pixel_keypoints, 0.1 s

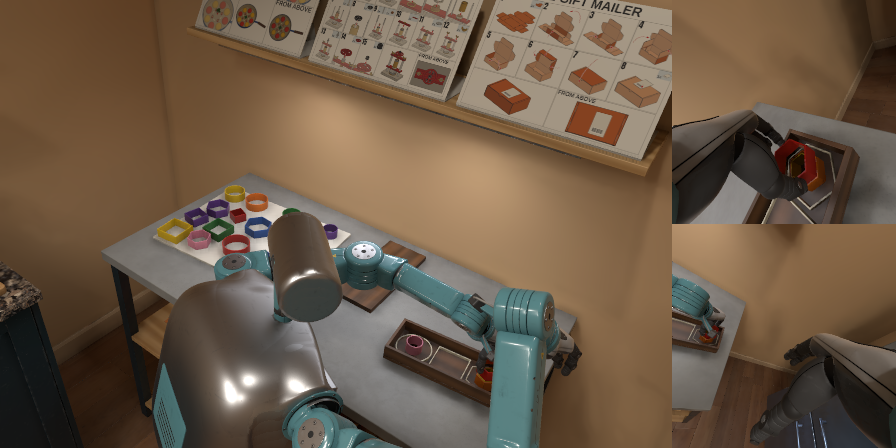R 335 254 944, -6 83 56, 89 -21 41, 96, tips 15 -12 123, 21 106 124, 4 106 125. L 380 341 1373, -6 83 56, -87 23 -44, 35, tips 16 -12 124, 15 -79 126, 6 -44 63. Base. Camera 1110, 6 -83 -56

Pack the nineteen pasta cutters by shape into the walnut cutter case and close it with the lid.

R717647500 L664655501647712503659703498t501490499i501511499m500500500
